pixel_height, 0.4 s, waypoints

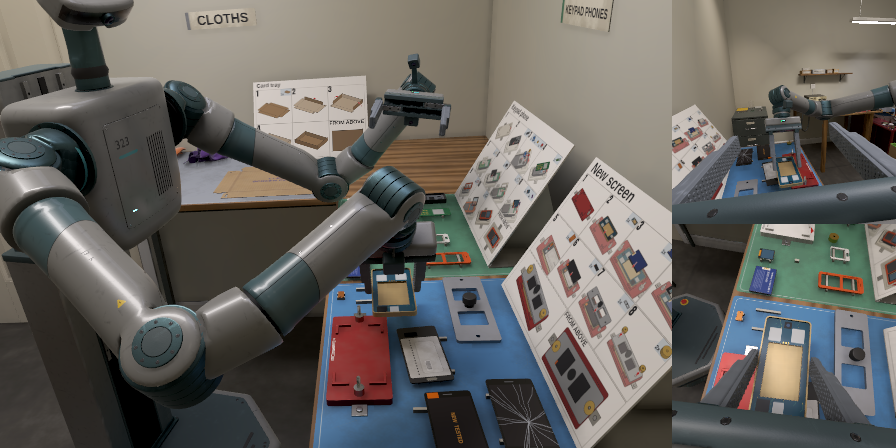R 67 484 787, 4 84 53, 100 -1 -5, 73. L 125 264 1029, -22 7 -97, -97 -12 21, 128. Camera 576, -3 42 91, 100 7 0

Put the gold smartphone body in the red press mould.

R359315081500500501492 L406124312500500500500
